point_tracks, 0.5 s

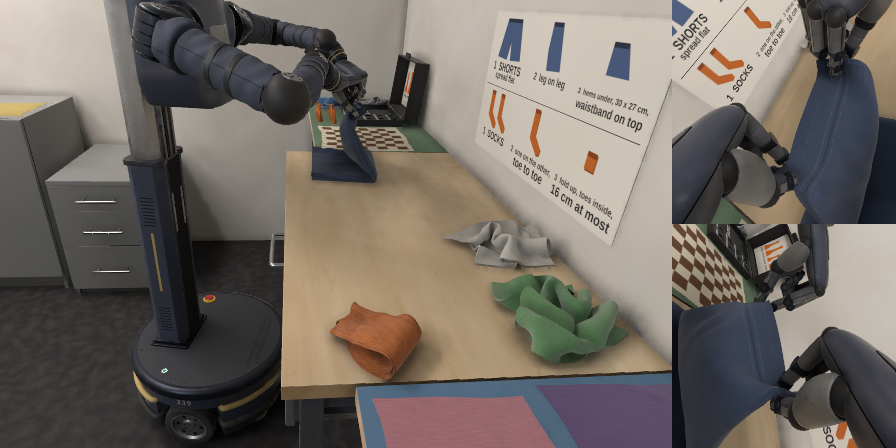R 57 -326 1287, 48 69 54, 29 -70 65, 0, tips 12 37 125, 17 52 126, 6 45 63, -10 43 56, -22 42 51. L 57 -386 1415, 11 94 34, -77 -14 62, 0, tips 12 -37 124, 17 -53 126, 7 -45 63, -10 -43 56, -22 -41 51. Base. Camera 624, 4 -89 -45
0: (334.7, 74.2, 1.222)
1: (353.6, 112.3, 1.280)
2: (355.4, 108.5, 1.293)
3: (0.012, 0.037, 0.125)
4: (0.017, 0.052, 0.126)
5: (0.006, 0.045, 0.063)
6: (-0.010, 0.043, 0.056)
7: (-0.022, 0.042, 0.051)
10: (349.3, 62.1, 1.374)
11: (350.5, 102.1, 1.421)
12: (355.4, 101.8, 1.408)
13: (0.012, -0.037, 0.124)
14: (0.017, -0.053, 0.126)
15: (0.007, -0.045, 0.063)
16: (-0.010, -0.043, 0.056)
17: (-0.022, -0.041, 0.051)
base: (0.000, 0.000, 0.000)

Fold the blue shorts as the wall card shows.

0: (337.3, 75.4, 1.222)
1: (355.8, 113.7, 1.279)
2: (357.7, 110.0, 1.292)
3: (0.019, 0.068, 0.111)
4: (0.023, 0.020, 0.109)
6: (-0.011, 0.043, 0.056)
10: (351.6, 63.2, 1.377)
11: (352.4, 103.0, 1.425)
12: (357.4, 102.9, 1.412)
13: (0.019, -0.068, 0.110)
14: (0.023, -0.021, 0.109)
17: (-0.021, -0.041, 0.051)
base: (0.001, 0.000, 0.000)
